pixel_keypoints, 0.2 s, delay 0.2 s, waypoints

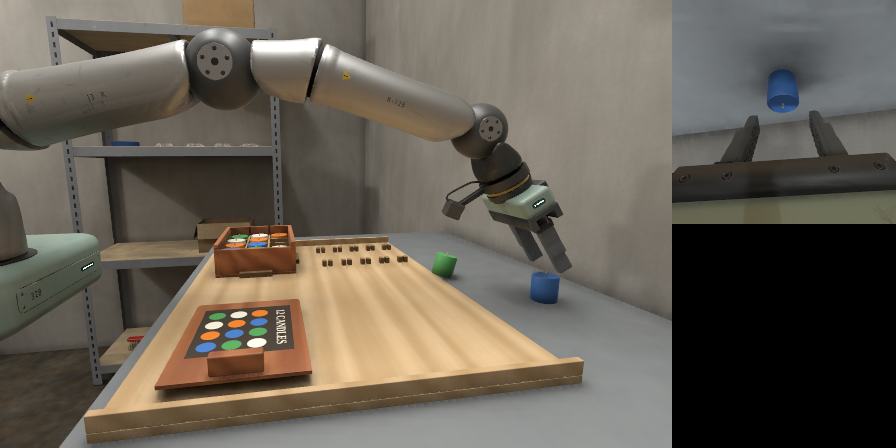R 324 51 550, 54 82 17, -7 -16 98, 56. Base. Camera 1013, -1 -99 -16

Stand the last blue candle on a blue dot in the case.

R672466506 B500500500
